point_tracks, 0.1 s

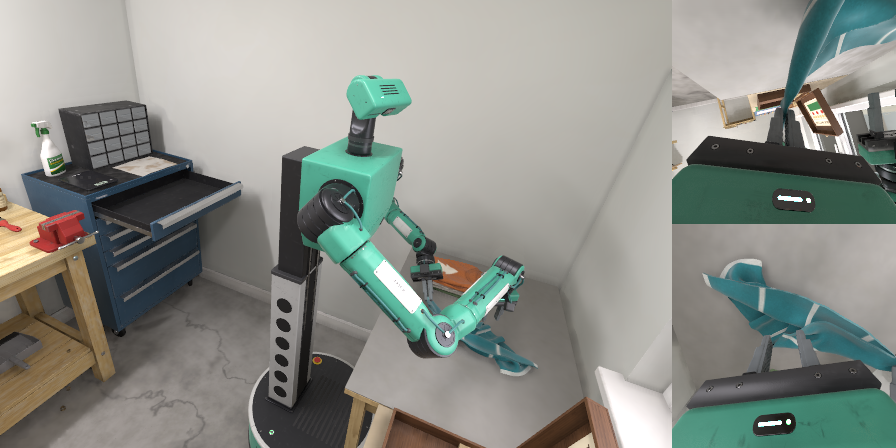R 520 311 1197, 0 82 57, -100 2 -4, 36. L 332 263 1271, -6 85 -53, 92 -16 -36, 5. Base. Camera 1740, 10 -88 -47
0: (498.8, 289.8, 1.129)
1: (497.5, 315.1, 1.198)
2: (481.2, 315.6, 1.196)
10: (425.1, 266.0, 1.335)
11: (431.1, 296.2, 1.267)
12: (424.1, 296.8, 1.276)
base: (0.000, 0.000, 0.000)

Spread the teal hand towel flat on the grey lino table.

0: (498.2, 289.8, 1.137)
1: (495.8, 314.2, 1.209)
2: (480.6, 316.2, 1.201)
10: (425.0, 265.9, 1.335)
11: (430.5, 296.3, 1.268)
12: (424.8, 296.8, 1.275)
